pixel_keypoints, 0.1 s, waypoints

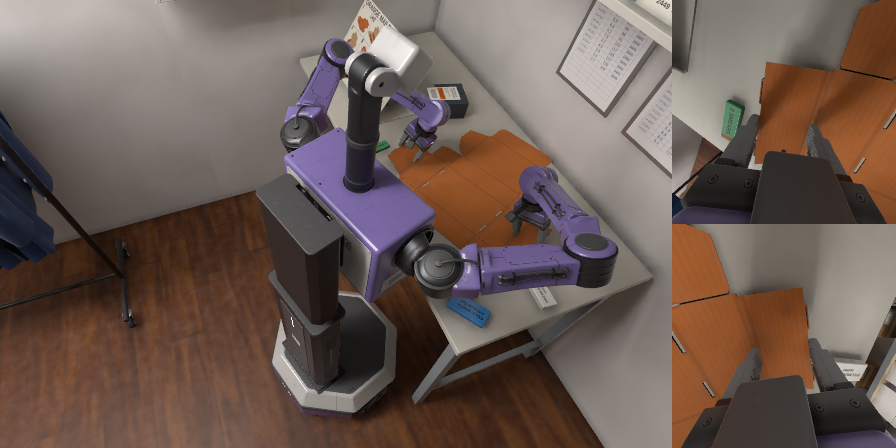R 578 36 1246, 18 72 67, 64 43 -64, 66. L 257 -257 1446, -20 37 90, 64 75 -16, 65. Base. Camera 1086, 1 -57 -82

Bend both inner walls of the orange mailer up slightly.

R682459516674503502698513499 L596370488582404495570377484 B500500500
